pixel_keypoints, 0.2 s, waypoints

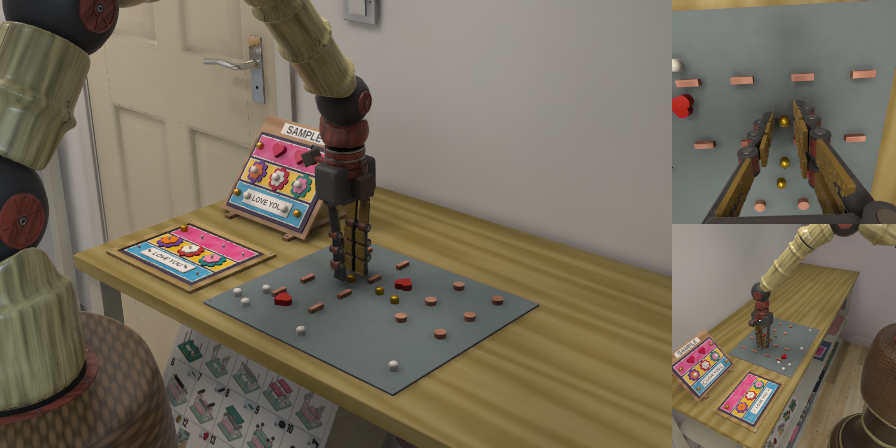R 20 66 1608, 3 92 40, 70 -30 64, 24. Base. Camera 716, -3 -92 -39

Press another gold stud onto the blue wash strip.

R510463502502570502520557502 B500500500
